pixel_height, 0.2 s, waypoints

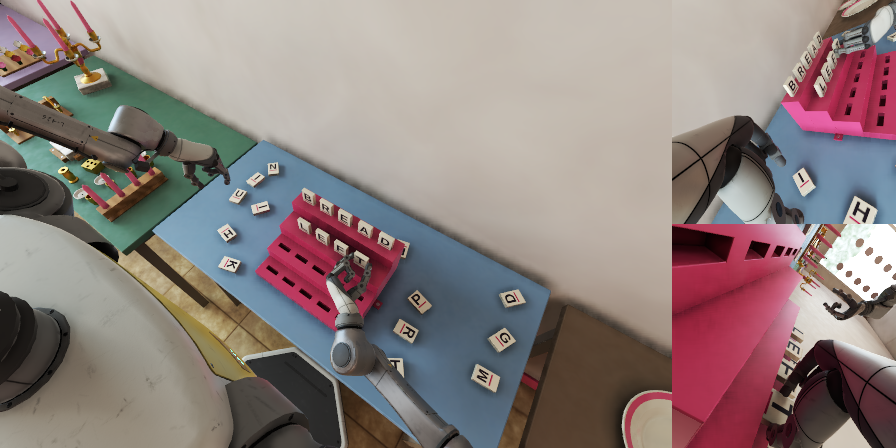R 48 716 352, 56 0 83, -82 -7 56, 21, tips 14 24 134, 17 74 136, 7 48 68, -11 46 60. L -360 647 571, -1 100 0, -97 -1 -25, 36, tips 13 -15 134, 16 -87 136, 6 -47 80, -11 -43 71. Base. Camera 852, -1 83 55, 100 2 0

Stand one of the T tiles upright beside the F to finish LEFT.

R358262133499500499486t502517497i502485496m500500500r500499500 L212182205500500499501t500500500i499500500m500500499r500500499
